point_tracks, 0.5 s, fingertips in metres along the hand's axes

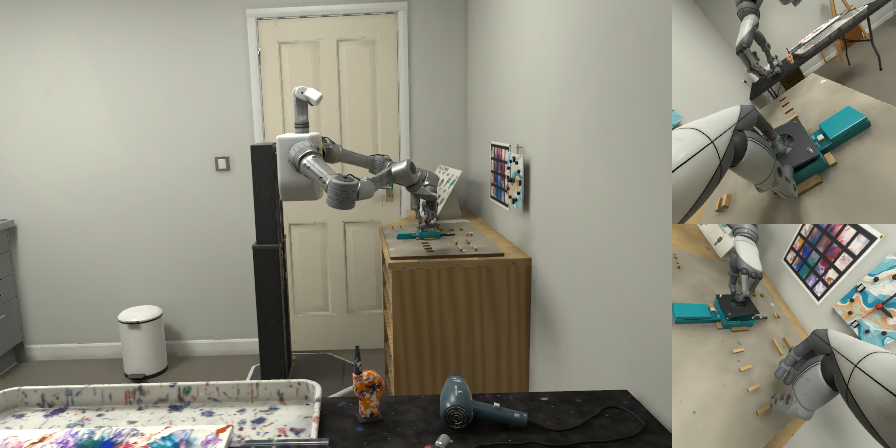R 349 -17 2268, 4 98 18, 83 -14 54, 21, tips 16 32 134, 26 69 136, 7 69 136, -11 43 71. L 411 2 2559, -1 100 2, 3 -2 100, 9, tips 17 -33 122, 18 -68 124, 7 -49 67, -11 -46 60. Base. Camera 1437, -4 -98 -18
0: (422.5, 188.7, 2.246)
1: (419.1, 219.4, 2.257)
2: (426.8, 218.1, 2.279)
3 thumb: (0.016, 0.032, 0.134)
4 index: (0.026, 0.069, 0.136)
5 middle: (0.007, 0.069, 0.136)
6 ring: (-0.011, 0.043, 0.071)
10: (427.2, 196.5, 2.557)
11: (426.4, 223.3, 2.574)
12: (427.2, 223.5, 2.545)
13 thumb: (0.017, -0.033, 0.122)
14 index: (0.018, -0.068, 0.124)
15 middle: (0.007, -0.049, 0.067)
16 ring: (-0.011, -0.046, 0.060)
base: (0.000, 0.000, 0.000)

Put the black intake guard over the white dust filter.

0: (422.5, 188.6, 2.246)
1: (419.0, 219.4, 2.257)
2: (426.8, 218.0, 2.279)
3 thumb: (0.016, 0.032, 0.135)
10: (427.2, 198.4, 2.559)
11: (426.6, 225.2, 2.571)
12: (427.2, 225.3, 2.551)
13 thumb: (0.017, -0.040, 0.120)
14 index: (0.019, -0.060, 0.121)
15 middle: (0.007, -0.048, 0.068)
